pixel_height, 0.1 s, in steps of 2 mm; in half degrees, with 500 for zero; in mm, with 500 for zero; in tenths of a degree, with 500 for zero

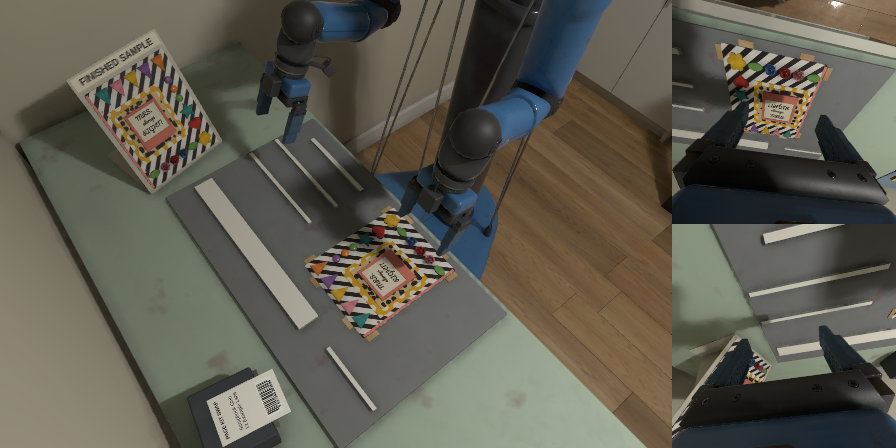R -130 765 741, -30 93 -22, 60 0 -80, 94. L 160 766 477, -21 97 -15, 60 1 -80, 94. Base. Camera 1692, 0 84 54, 100 0 0

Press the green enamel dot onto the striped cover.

R275122463 L442227470494500505500 B500500500
